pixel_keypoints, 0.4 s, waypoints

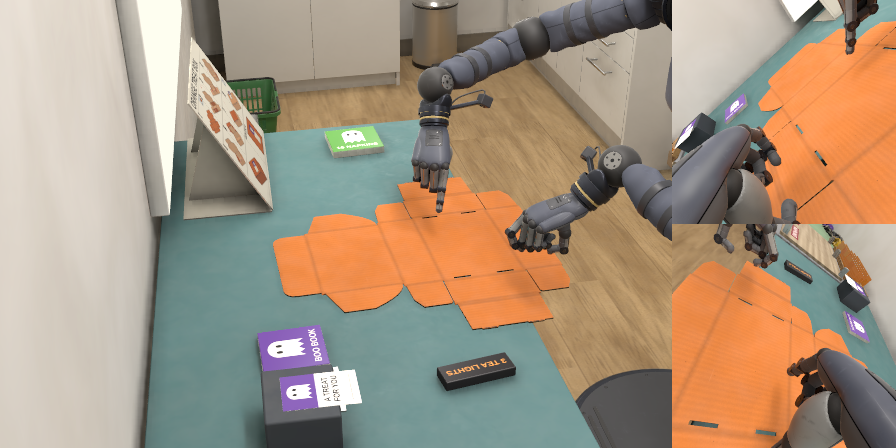R 214 -63 1866, 5 86 51, -14 51 -85, 71, tips 15 -12 123, 15 104 124, 6 44 74, -10 40 66, -22 39 60. L 363 56 1662, -10 87 49, 99 6 9, 24, tips 16 -19 107, 17 -74 107, 6 -43 74, -10 -40 65, -21 -39 59. Base. Camera 952, -4 -87 -50

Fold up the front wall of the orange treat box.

R609407487601469488614503484t500500500i501501500m500500501r500500500l500500500 L726443539718528537694524534t500501500i500498500m500500501r500501501l500500500 B500500500
